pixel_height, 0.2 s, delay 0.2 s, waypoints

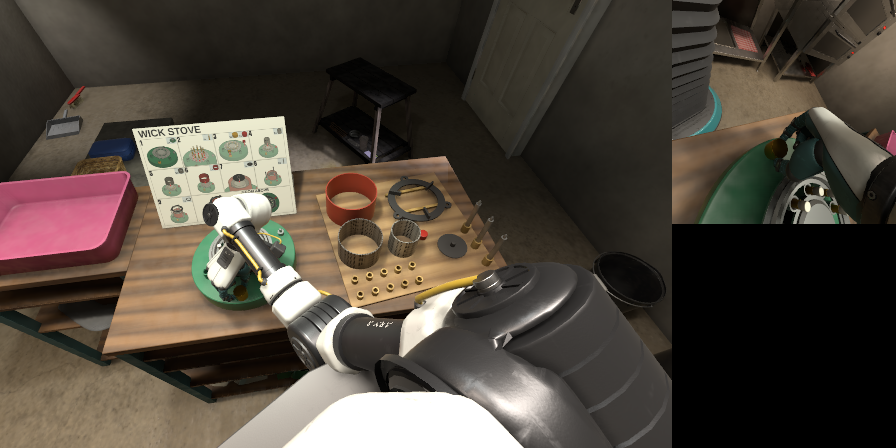R -239 693 342, 0 100 2, -65 2 -76, 13, tips 12 28 124, 18 67 125, 7 45 70, -10 42 62, -21 41 56. Base. Head -39 52. Camera 775, 0 79 62, 100 0 0

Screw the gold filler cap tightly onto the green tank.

R238289083500500500506t505494500i496504500m500500499r500500500l500500500 B500500500 E500500
